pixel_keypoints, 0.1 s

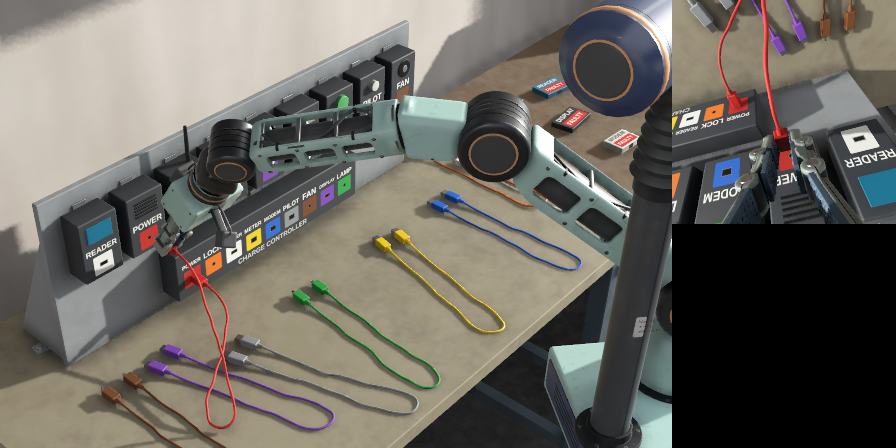R -258 25 1669, -42 44 79, -68 43 -60, 15. Base. Camera 1209, 0 -81 -58

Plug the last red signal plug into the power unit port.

R358470501338518499328526504 B500500500
